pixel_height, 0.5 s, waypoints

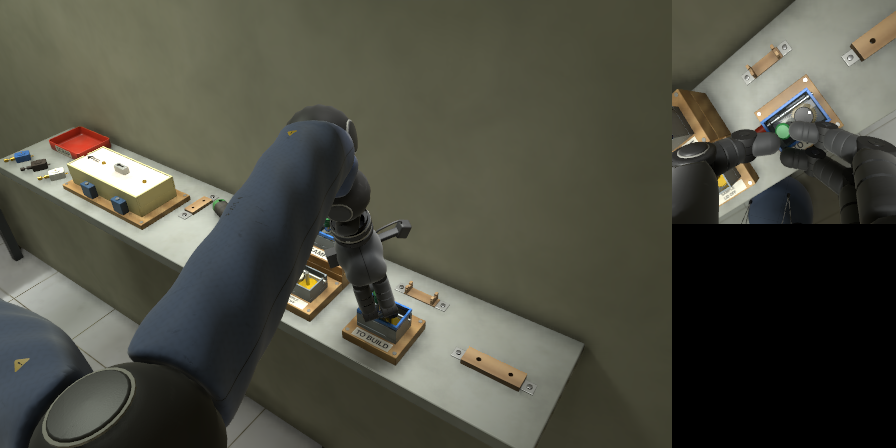R 35 669 688, 17 96 23, 25 19 -95, 3, tips 0 -15 159, 15 14 161, -15 7 159. Base. Camera 758, -2 60 80, 100 4 0

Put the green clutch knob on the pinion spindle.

R372300078500500500497t500504497i500496499m500500500 B500500500
